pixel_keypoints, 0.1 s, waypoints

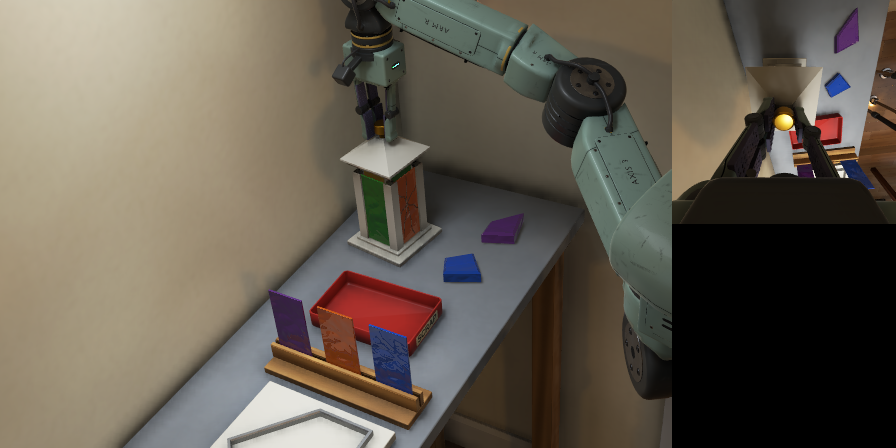R 74 -156 1497, 12 80 58, 73 32 -60, 24. Base. Camera 988, -12 -80 -59

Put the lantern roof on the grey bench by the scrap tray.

R538252497540350492550355502 B500500500
